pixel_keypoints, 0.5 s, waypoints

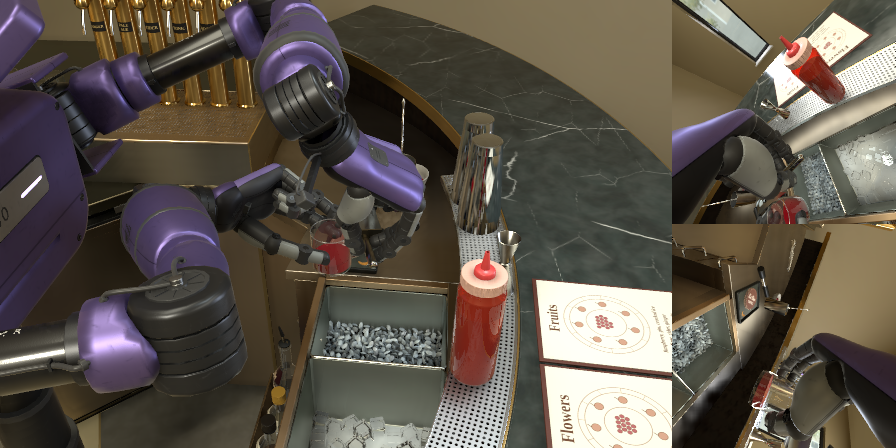R -20 31 1281, 91 41 0, 26 -57 78, 74, tips 26 29 218, 41 129 220, 11 129 219, -18 75 98, -39 73 89. L 60 37 1140, -14 63 77, -98 0 -19, 9, tips 27 -63 218, 42 -98 219, 11 -98 219, -17 -75 98, -39 -74 89. Camera 1926, -3 -81 -59

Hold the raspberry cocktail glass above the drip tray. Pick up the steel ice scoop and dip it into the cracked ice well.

R434482505482536511493500502t501530495i499485497m500486496r500501500l501499501 L544482469520553467531550468t501474491i497512496m499517491r499500500l501500500
